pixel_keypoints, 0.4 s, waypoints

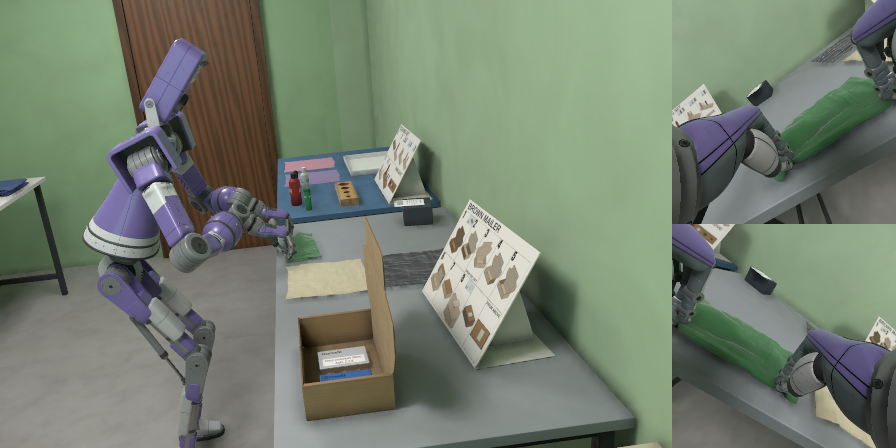R -169 103 2080, 34 88 33, 94 -35 -3, 0, tips 13 42 125, 20 48 125, 4 52 126, -13 47 122. L -184 49 2241, 35 88 33, -93 36 3, 0, tips 14 -39 124, 21 -49 125, 4 -49 125, -12 -47 122. Base. Camera 779, -9 -94 -33

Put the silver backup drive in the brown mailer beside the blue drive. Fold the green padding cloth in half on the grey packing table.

R438496499448543499454540499t502493499i501512501m500510499r500513500 L438476500446519500454516500t501504499i500488501m500486500r499484500 B500500500
